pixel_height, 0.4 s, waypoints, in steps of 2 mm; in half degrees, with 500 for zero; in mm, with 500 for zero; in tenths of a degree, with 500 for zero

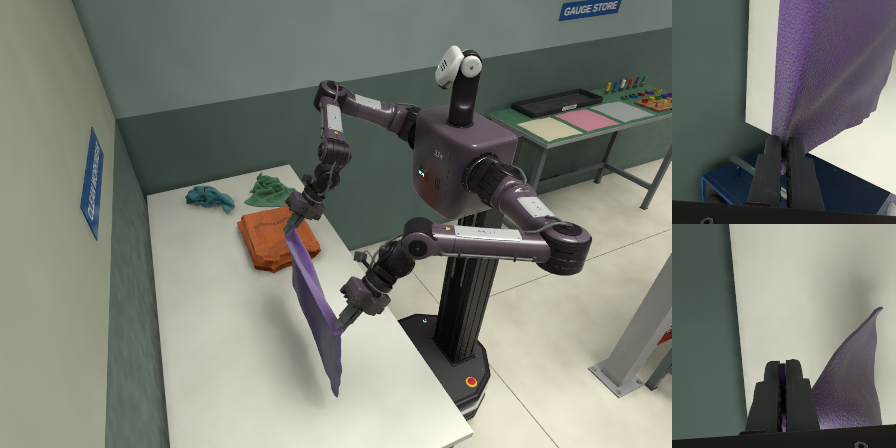R -168 776 1017, -59 78 -18, 71 61 35, 3. L -11 776 641, -62 74 -26, 69 67 29, 4. Base. Camera 1921, -2 60 80, 100 3 0

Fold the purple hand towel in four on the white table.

R280241552500500500498 L329334562500500500498 B500500500
